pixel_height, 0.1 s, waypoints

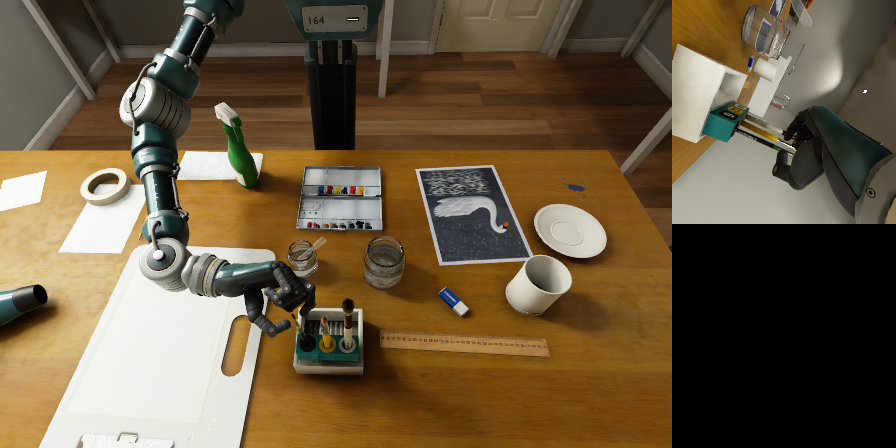R -70 518 198, 62 18 -77, 78 -9 61, 7, tips 17 31 106, 18 64 108, 7 43 74, -10 40 66, -21 39 59. Base. Camera 685, -2 80 60, 100 3 0

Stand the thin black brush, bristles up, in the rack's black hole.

R292315167499500501501t500500500i500501500m500500499r499500499l501500500 B500500500
